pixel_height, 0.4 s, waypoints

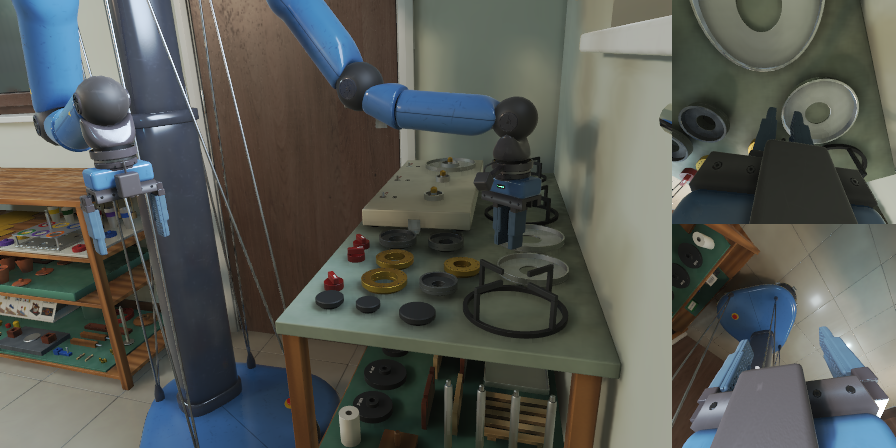R -361 255 749, 0 100 0, -73 0 -68, 94. L 301 338 834, 0 100 0, 49 0 -87, 22. Base. Camera 384, -2 32 95, 100 7 0

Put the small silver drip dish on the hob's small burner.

R132236129 L506253016499500501500 B500500500
